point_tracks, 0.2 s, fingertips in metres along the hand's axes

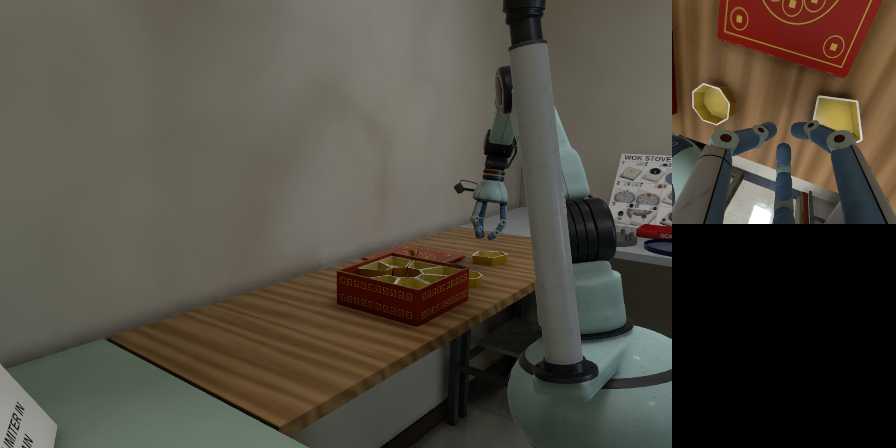R 411 27 1582, -14 99 9, 81 6 59, 20, tips 0 -18 147, 16 9 146, -16 9 147. Base. Camera 447, 0 -98 -20
0: (490.1, 189.9, 1.572)
1: (478.2, 232.3, 1.571)
2: (487.7, 233.0, 1.594)
3 thumb: (0.000, -0.018, 0.147)
4 index: (0.016, 0.009, 0.146)
5 middle: (-0.016, 0.009, 0.147)
base: (0.000, 0.000, 0.000)

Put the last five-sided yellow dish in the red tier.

0: (502.4, 190.7, 1.609)
1: (489.1, 231.7, 1.615)
2: (500.0, 232.8, 1.632)
3 thumb: (0.000, -0.018, 0.146)
4 index: (0.016, 0.009, 0.147)
